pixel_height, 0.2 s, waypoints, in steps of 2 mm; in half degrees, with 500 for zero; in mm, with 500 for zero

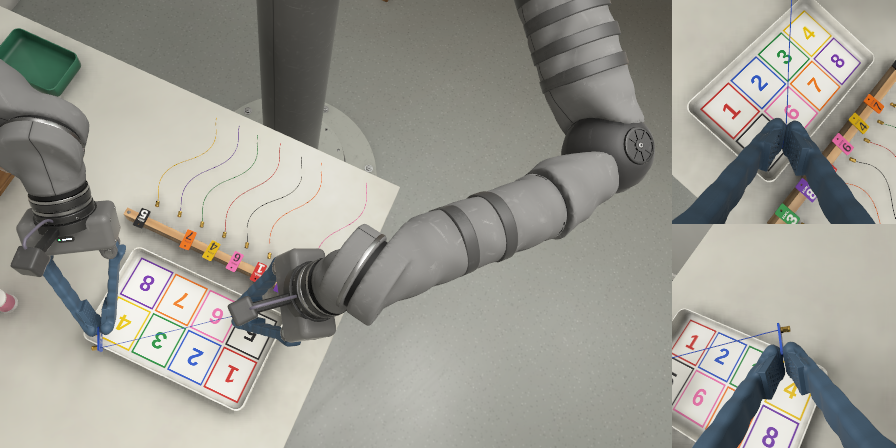R -232 760 117, 10 75 -65, -99 1 -14, 0. L -48 758 129, -52 85 -2, -16 -7 98, 0. Camera 1669, 9 94 32, 100 -9 0

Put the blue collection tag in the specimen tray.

R109306448513517495499 L247314453497501500500
